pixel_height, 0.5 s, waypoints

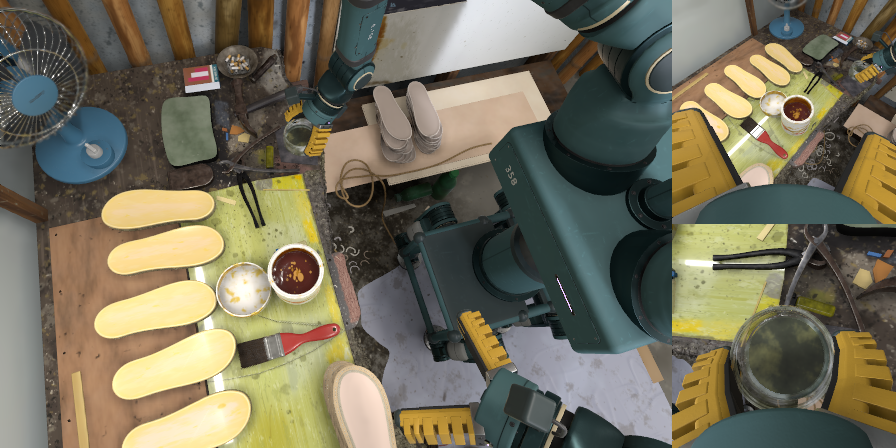R -25 757 453, -49 83 -27, -49 0 87, 66. L 130 429 -16, -70 52 48, 62 13 77, 87. Camera 885, 7 95 31, 100 -7 0

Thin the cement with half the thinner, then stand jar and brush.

R300125078498511502479 L429364455500500500501
